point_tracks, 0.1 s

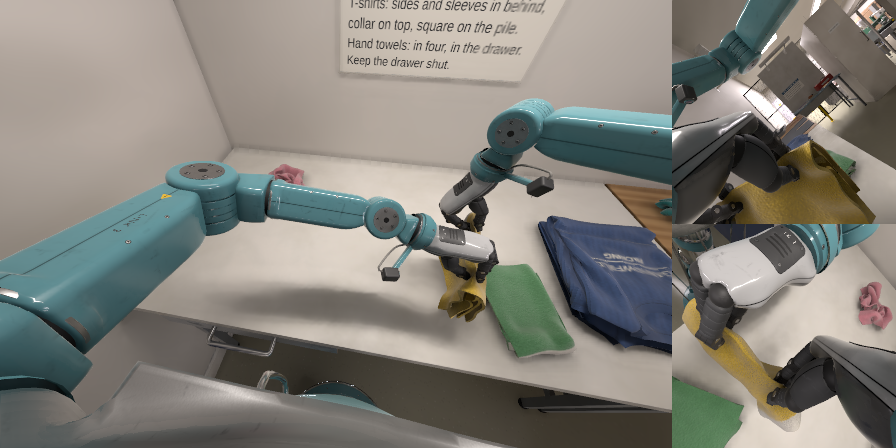R 292 9 495, 53 63 57, -82 21 54, 2, tips 15 30 126, 21 47 125, 3 47 125. L 267 97 424, 56 63 55, -80 23 56, 4, tips 14 -31 124, 21 -48 125, 3 -51 128. Base. Head 10 50. Camera 1396, 0 -64 -77
0: (454.8, 188.1, 0.427)
1: (472.9, 226.0, 0.489)
2: (461.6, 227.9, 0.501)
3: (0.015, 0.030, 0.126)
4: (0.021, 0.047, 0.125)
5: (0.003, 0.047, 0.125)
10: (459.9, 236.6, 0.359)
11: (468.9, 274.7, 0.431)
12: (483.3, 273.5, 0.417)
13: (0.014, -0.031, 0.124)
14: (0.021, -0.048, 0.125)
15: (0.003, -0.051, 0.128)
base: (0.000, 0.000, 0.000)
head: (0.176, 0.873)

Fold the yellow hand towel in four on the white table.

0: (465.2, 191.4, 0.418)
1: (481.6, 228.9, 0.482)
2: (471.0, 230.8, 0.493)
3: (0.020, 0.074, 0.105)
4: (0.018, 0.023, 0.110)
5: (0.006, 0.035, 0.118)
10: (474.4, 242.0, 0.349)
11: (481.9, 279.0, 0.422)
12: (494.9, 277.7, 0.411)
13: (0.020, -0.069, 0.106)
14: (0.017, -0.023, 0.111)
15: (0.006, -0.033, 0.117)
